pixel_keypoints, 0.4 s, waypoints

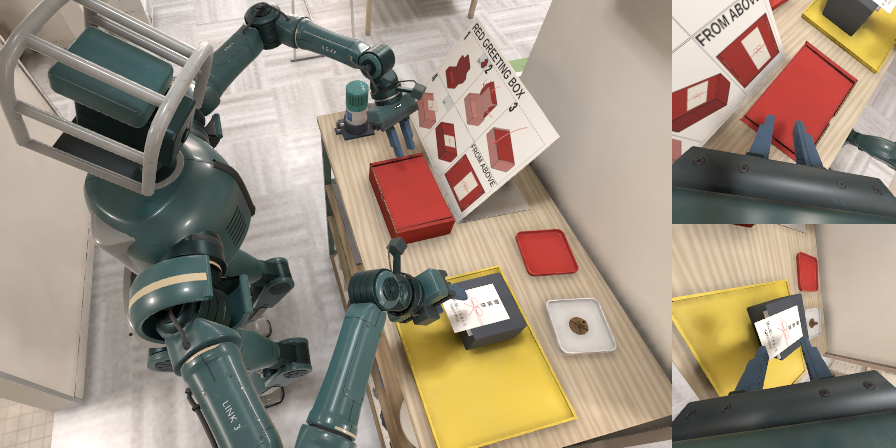R 206 141 771, 72 20 67, 65 -54 -54, 45. L 163 -180 1002, 36 80 48, -77 54 -34, 27. Base. Camera 878, -2 -54 -84

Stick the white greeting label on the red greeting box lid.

R573618547597636541624613543 L552315500560393500574379500 B500500500
